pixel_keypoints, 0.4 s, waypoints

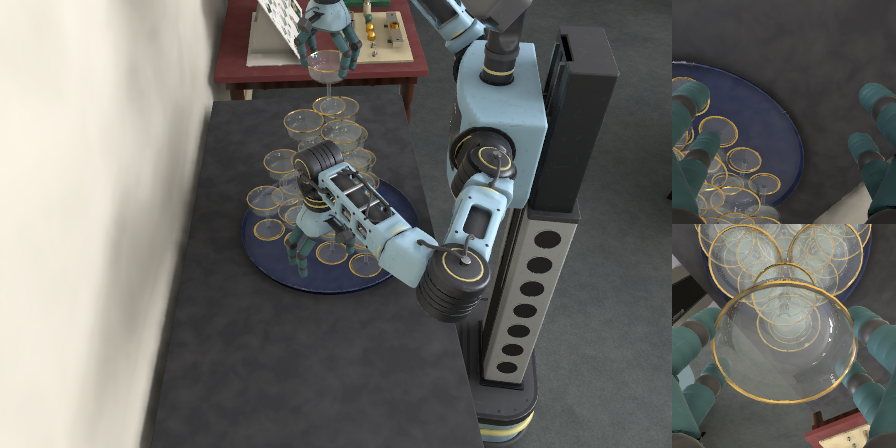R -15 -327 1239, 1 73 69, -86 -34 37, 70, tips 19 -43 131, 19 44 131, -19 43 131, -19 -44 131. L -28 58 1188, 1 72 69, -83 39 -40, 91, tips 19 53 131, 19 -54 131, -19 -52 132, -19 53 131. Base. Camera 1080, -1 -73 -69

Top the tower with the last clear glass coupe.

R490178505507270507476255502t500509500i500485499m500486499r500514499 L483474501460560499509524502t500500500i500499500m500500500r500501500 B500500500
